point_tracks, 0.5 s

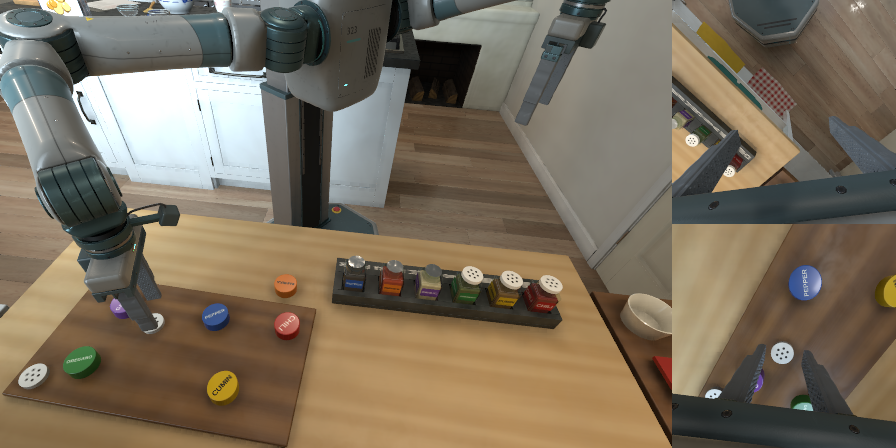R -327 149 593, -5 73 68, 26 67 -70, 52. L 408 -240 691, -5 73 68, 65 -49 57, 128. Base. Camera 593, 5 -73 -68
0: (123.3, 263.2, 0.511)
1: (151.8, 290.7, 0.618)
2: (146.8, 325.4, 0.568)
10: (564.2, 42.1, 0.609)
11: (544.6, 96.2, 0.733)
12: (521.8, 117.4, 0.648)
base: (0.000, 0.000, 0.000)

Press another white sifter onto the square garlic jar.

0: (118.4, 266.1, 0.514)
1: (147.2, 293.1, 0.621)
2: (141.7, 327.8, 0.571)
10: (564.2, 42.1, 0.609)
11: (544.6, 96.2, 0.733)
12: (521.9, 117.3, 0.648)
